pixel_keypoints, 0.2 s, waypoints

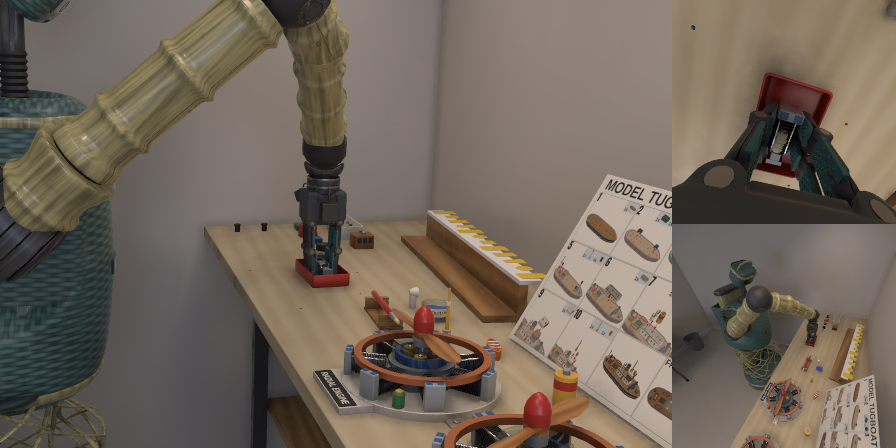R -30 78 1643, -4 98 22, 95 -3 31, 27. Camera 457, 4 -98 -21

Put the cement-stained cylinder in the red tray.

R486468500468559499499557501
